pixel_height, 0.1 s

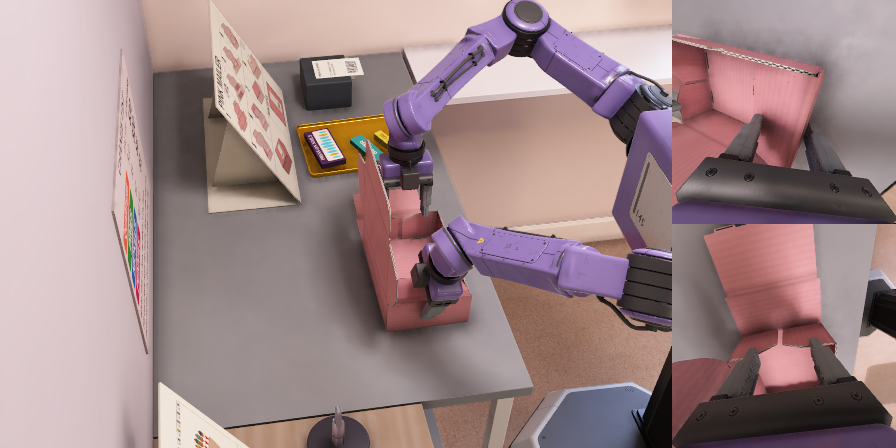R 128 1106 1238, 1 99 -11, 99 0 16, 70. L 154 1122 1031, -17 92 35, 15 37 -92, 60. Camera 1186, 0 68 74, 100 0 0

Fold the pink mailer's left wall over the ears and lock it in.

R402213069500500500501 L420302046481496509493
